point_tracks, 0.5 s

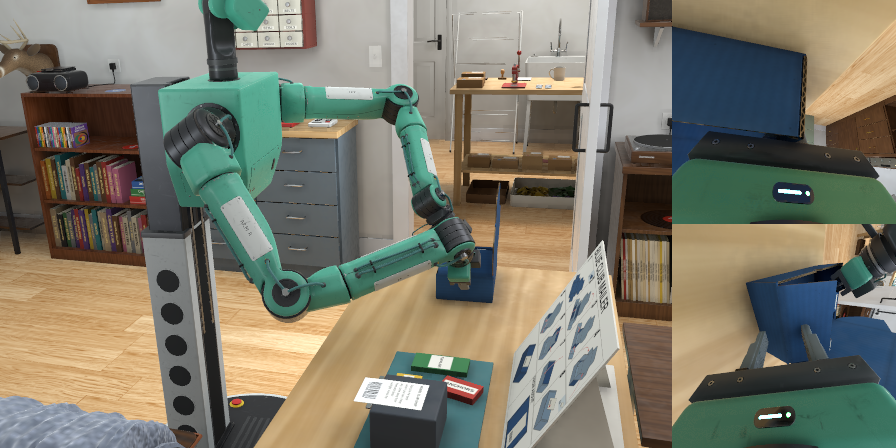R 306 119 1641, 27 41 87, 10 -91 40, 50. L 376 103 1848, 62 78 10, 26 -32 91, 9. Base. Camera 1563, -4 -95 -32
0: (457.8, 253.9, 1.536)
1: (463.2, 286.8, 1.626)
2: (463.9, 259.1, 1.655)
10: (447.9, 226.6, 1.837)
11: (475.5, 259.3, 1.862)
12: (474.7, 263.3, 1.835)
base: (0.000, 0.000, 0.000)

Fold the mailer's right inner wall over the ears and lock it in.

0: (452.7, 241.0, 1.601)
1: (468.4, 286.7, 1.639)
2: (467.8, 268.4, 1.689)
10: (448.0, 229.7, 1.839)
11: (476.3, 261.8, 1.863)
12: (475.7, 265.5, 1.838)
